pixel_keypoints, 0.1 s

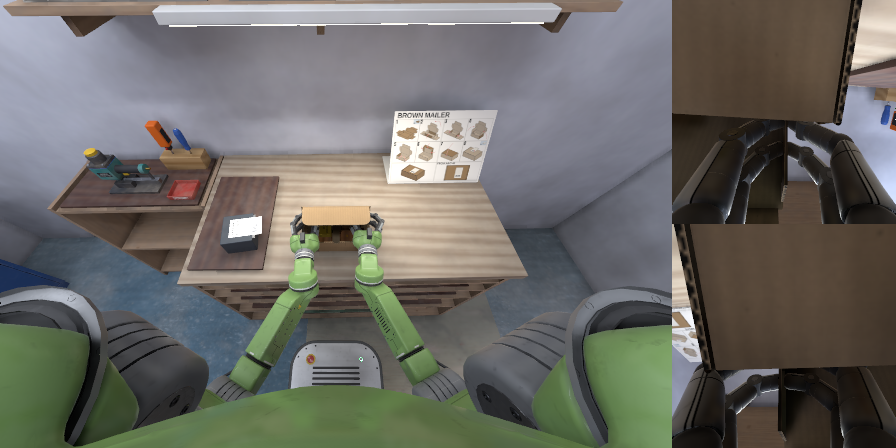R 108 -29 812, 5 -74 68, -100 -8 -1, 0, tips 18 -9 130, 18 5 130, -18 6 130, -18 -8 130. L -109 -17 799, -7 -74 67, -100 10 0, 0, tips 19 7 146, 18 -5 145, -18 -5 145, -18 7 145. Base. Head 0 57. Camera 773, 0 -55 -84

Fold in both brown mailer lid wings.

R531525499533486500525485500t499498500i500502500m500502500r500498500 L468532501464492501473491501t500472482i500535474m500541468r500463473 E500500
